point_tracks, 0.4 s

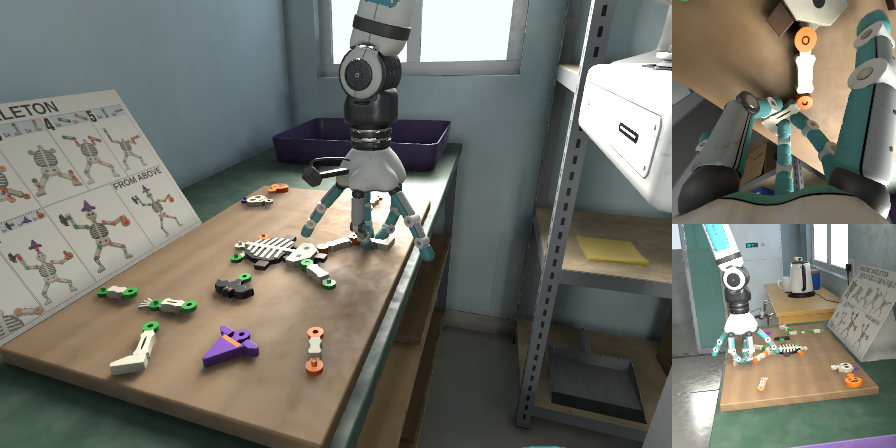R 57 21 673, 4 92 39, 47 -36 81, 17, tips 0 -17 146, 102 -34 138, 9 13 147, -9 13 146, -102 -33 138. Base. Camera 325, -4 -92 -39
0: (370.0, 164.2, 0.626)
1: (365.6, 240.6, 0.658)
2: (374.7, 231.8, 0.688)
3: (0.000, -0.017, 0.146)
4: (0.102, -0.034, 0.138)
5: (0.009, 0.013, 0.147)
6: (-0.009, 0.013, 0.146)
7: (-0.102, -0.033, 0.138)
base: (0.000, 0.000, 0.000)

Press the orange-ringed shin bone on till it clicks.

0: (369.7, 162.8, 0.625)
1: (364.5, 240.2, 0.654)
2: (375.2, 229.8, 0.690)
3: (0.000, -0.020, 0.147)
4: (0.111, -0.036, 0.131)
5: (0.011, 0.016, 0.147)
6: (-0.012, 0.016, 0.147)
7: (-0.111, -0.036, 0.131)
